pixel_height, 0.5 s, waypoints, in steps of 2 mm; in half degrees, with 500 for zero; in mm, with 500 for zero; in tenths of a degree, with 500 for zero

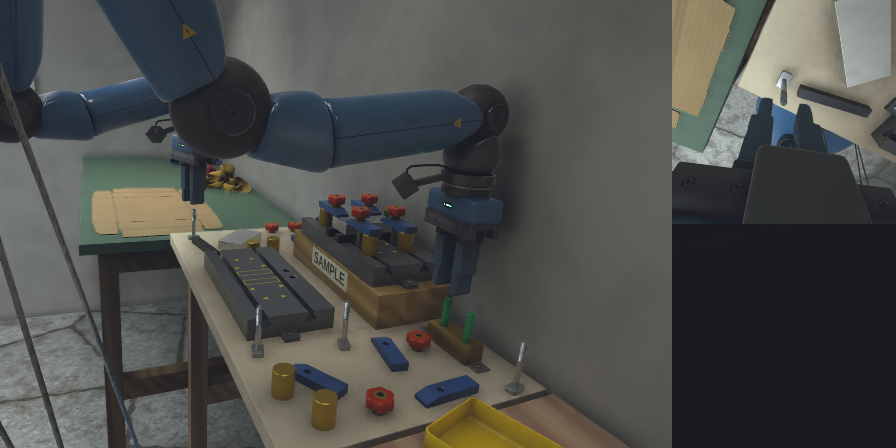R 179 240 621, 0 100 0, 44 0 -90, 28. L -279 239 986, 0 100 0, 71 0 -71, 23. Base. Camera 1046, 2 27 96, 100 -8 0

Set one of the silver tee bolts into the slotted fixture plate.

R450280403500500500500 L193216381499504500500 B500500500
